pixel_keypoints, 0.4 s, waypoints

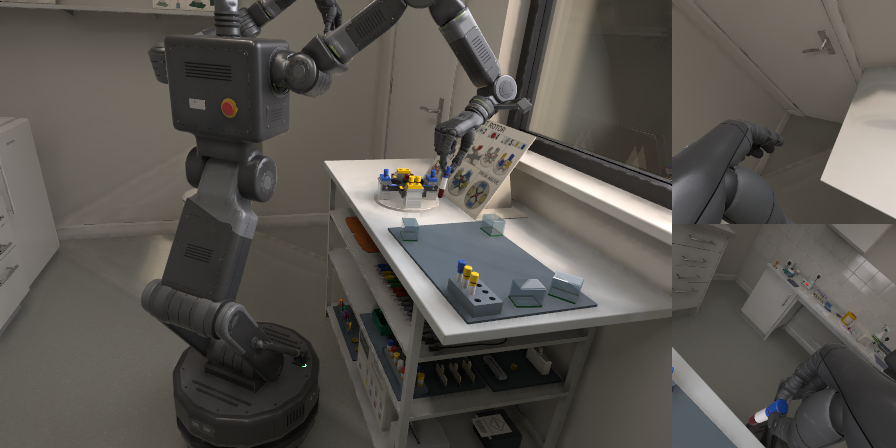R 267 -135 1034, -22 94 26, -83 -4 -56, 3, tips 15 35 124, 15 61 125, 6 45 63, -10 42 56, -22 41 51. L -12 -655 1528, -4 91 41, -41 36 -84, 96, tips 15 12 123, 21 -106 124, 4 -106 125, -13 -107 122, -28 -104 102. Base. Camera 1367, 4 -91 -41

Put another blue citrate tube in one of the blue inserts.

R596321625587388626582388634t501510497i502490497m500500501r500500500l500500500 L497163501489220500502220500 B500500500
